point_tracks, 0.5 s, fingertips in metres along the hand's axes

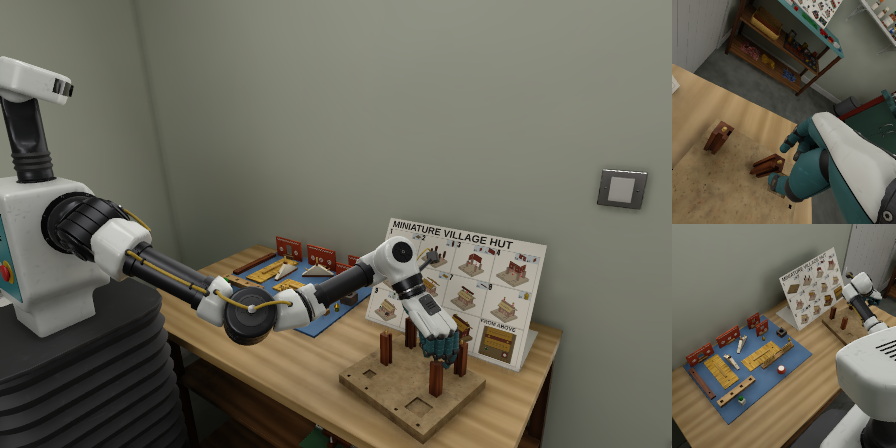R 206 271 857, 4 94 33, 63 23 -74, 18, tips 15 23 125, 15 70 126, 7 43 74, -10 40 66, -21 39 60. Base. Camera 665, -5 -94 -33
0: (438.5, 304.1, 0.818)
1: (428.4, 351.6, 0.872)
2: (443.7, 360.4, 0.843)
3 thumb: (0.015, 0.023, 0.125)
4 index: (0.015, 0.070, 0.126)
5 middle: (0.007, 0.043, 0.074)
6 ring: (-0.010, 0.040, 0.066)
7 little: (-0.021, 0.039, 0.060)
base: (0.000, 0.000, 0.000)

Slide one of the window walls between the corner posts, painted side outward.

0: (420.3, 262.4, 0.863)
1: (409.6, 309.4, 0.917)
2: (425.7, 314.9, 0.896)
4 index: (0.015, 0.071, 0.126)
5 middle: (0.007, 0.043, 0.073)
